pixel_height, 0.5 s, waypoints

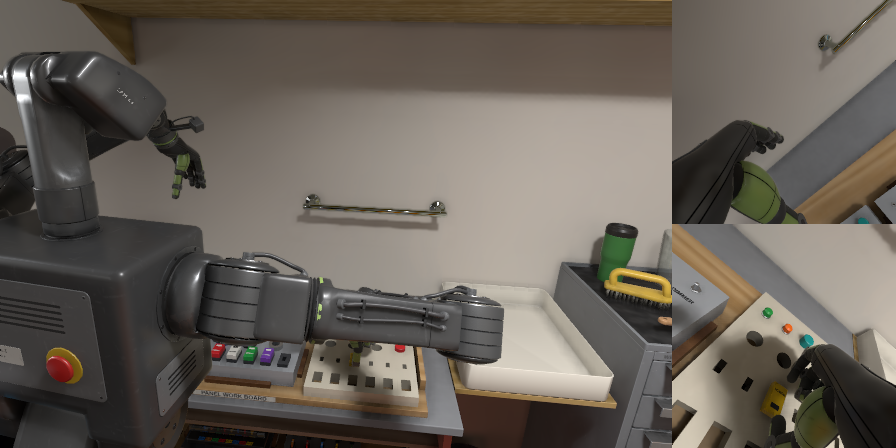R 67 621 862, 0 100 0, 9 0 100, 26, tips 16 18 107, 16 75 108, 6 44 74, -10 40 66, -22 39 59. L -365 254 1027, 0 100 0, -22 0 -98, 96, tips 15 12 123, 21 -106 124, 4 -106 125, -13 -107 122, -28 -104 102. Base. Camera 681, 1 31 95, 100 -3 0

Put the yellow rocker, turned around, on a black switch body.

R354362040500503500500t500499500i500500500m500499499r500500500l501501500 L188188427 B500500500
